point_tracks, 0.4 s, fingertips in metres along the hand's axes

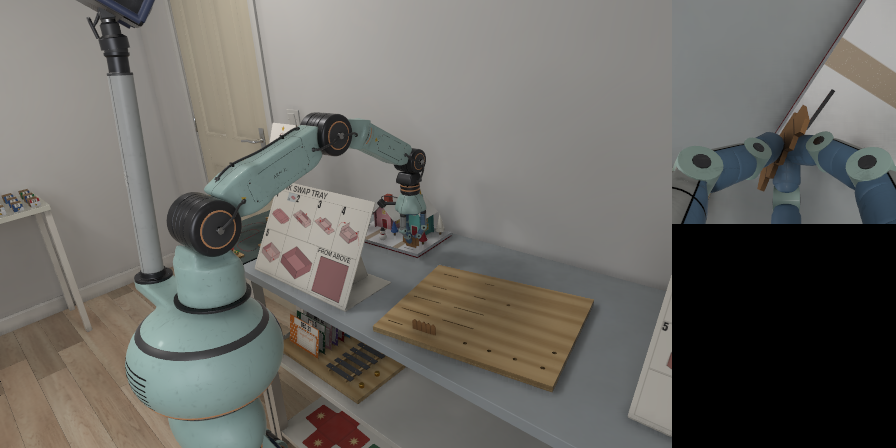R 237 44 1512, 8 93 36, 69 -31 65, 0, tips 0 -9 147, 7 5 145, -5 5 146. Base. Camera 701, -10 -92 -38
0: (409.4, 200.9, 1.469)
1: (408.3, 237.9, 1.505)
2: (412.1, 235.8, 1.519)
3 thumb: (0.000, -0.009, 0.147)
4 index: (0.007, 0.005, 0.145)
5 middle: (-0.005, 0.005, 0.146)
base: (0.000, 0.000, 0.000)

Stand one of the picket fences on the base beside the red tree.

0: (407.1, 202.8, 1.504)
1: (406.2, 239.0, 1.540)
2: (409.9, 236.9, 1.553)
3 thumb: (0.000, 0.003, 0.140)
4 index: (-0.003, -0.002, 0.138)
5 middle: (0.006, -0.004, 0.138)
